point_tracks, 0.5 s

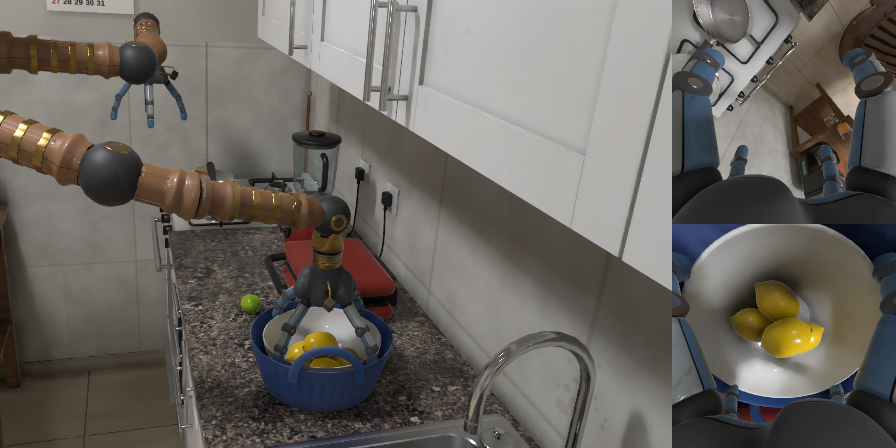R -30 246 1410, -7 93 36, -76 -28 59, 195, tips 0 -133 161, 132 -1 165, 1 133 165, -131 0 165. L -610 -355 2175, -7 93 36, 29 36 -89, 195, tips 0 110 179, 110 0 179, 0 -110 179, -110 0 179. Camera 831, 7 -93 -36
0: (324.1, 288.7, 1.366)
1: (360.4, 359.9, 1.346)
2: (284.4, 320.6, 1.473)
3: (0.000, -0.133, 0.161)
4: (0.132, -0.001, 0.165)
5: (0.001, 0.133, 0.165)
6: (-0.131, 0.000, 0.165)
10: (147.2, 77.3, 2.133)
11: (149.7, 121.9, 2.080)
12: (147.1, 107.5, 2.271)
13: (0.000, 0.110, 0.179)
14: (0.110, 0.000, 0.179)
15: (0.000, -0.110, 0.179)
16: (-0.110, 0.000, 0.179)

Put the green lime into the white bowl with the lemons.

0: (325.5, 256.2, 1.341)
1: (362.9, 328.2, 1.321)
2: (285.1, 291.4, 1.447)
3: (0.000, -0.134, 0.160)
4: (0.134, -0.001, 0.164)
5: (0.000, 0.134, 0.164)
6: (-0.135, -0.001, 0.164)
10: (146.6, 76.9, 2.132)
11: (149.1, 121.5, 2.079)
12: (146.6, 107.2, 2.270)
